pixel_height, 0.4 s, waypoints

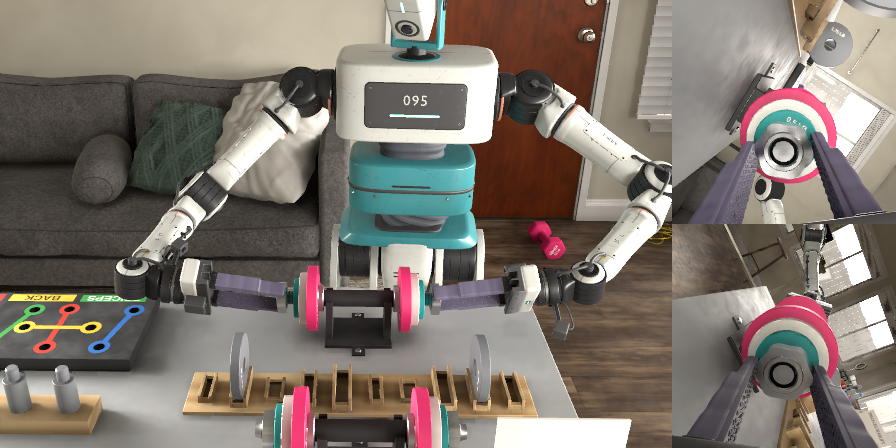R -107 674 1095, 99 14 -2, 10 -83 -54, 53. L 183 674 1089, -99 13 0, -10 -76 -65, 54. Base. Camera 752, 0 43 90, 100 0 0

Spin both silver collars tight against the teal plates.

R277296079590513498492 L438298079409514500491 B500500500
